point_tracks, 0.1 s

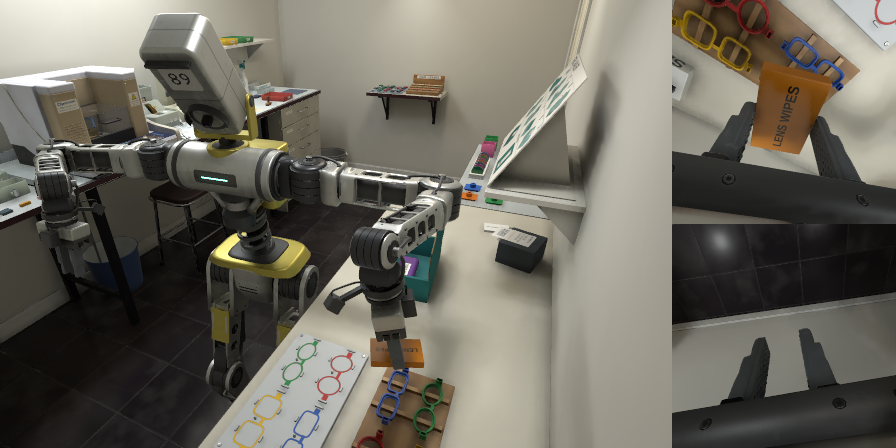R -630 109 977, -3 93 37, 94 15 -31, 30. L 106 217 712, 23 86 45, 5 -48 88, 54. Base. Camera 736, -2 -88 -48
0: (61.4, 222.0, 0.933)
1: (64.6, 266.6, 0.985)
2: (80.1, 270.6, 0.969)
10: (383.9, 293.2, 0.657)
11: (394.3, 331.9, 0.744)
12: (397.6, 363.5, 0.679)
base: (0.000, 0.000, 0.000)

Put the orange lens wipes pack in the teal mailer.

0: (61.3, 222.0, 0.933)
1: (64.6, 266.7, 0.985)
2: (80.0, 270.6, 0.969)
10: (346.2, 284.6, 0.678)
11: (360.2, 323.2, 0.765)
12: (360.3, 352.6, 0.701)
